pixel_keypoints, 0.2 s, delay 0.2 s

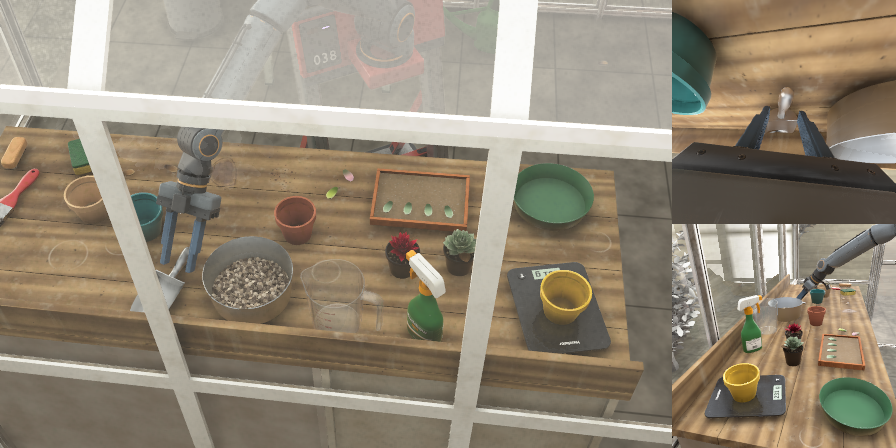R -344 83 1876, -21 95 24, 92 28 -28, 52. Camera 1522, -4 -64 -77

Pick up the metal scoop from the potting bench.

R351490502327560502356575502
